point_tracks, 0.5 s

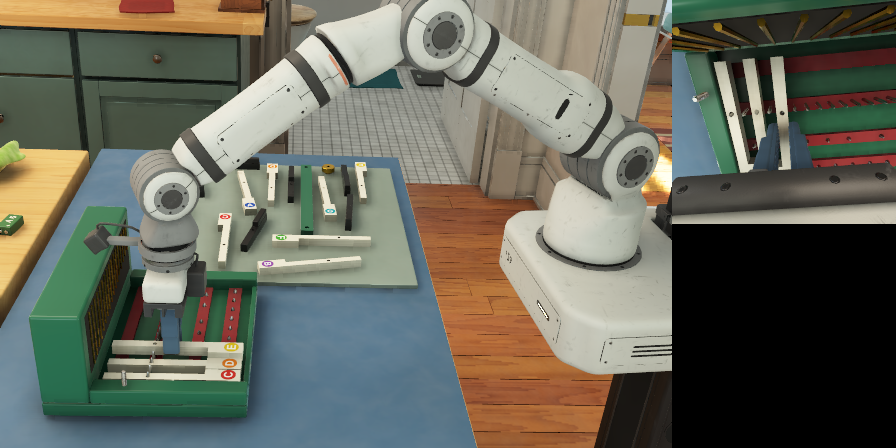R -214 152 1045, -5 88 47, -4 -47 88, 11. Camera 1571, 5 -88 -47
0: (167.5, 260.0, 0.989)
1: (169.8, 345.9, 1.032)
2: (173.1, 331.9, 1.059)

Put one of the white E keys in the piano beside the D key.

0: (167.3, 266.0, 0.994)
1: (170.3, 348.7, 1.041)
2: (172.5, 339.5, 1.059)
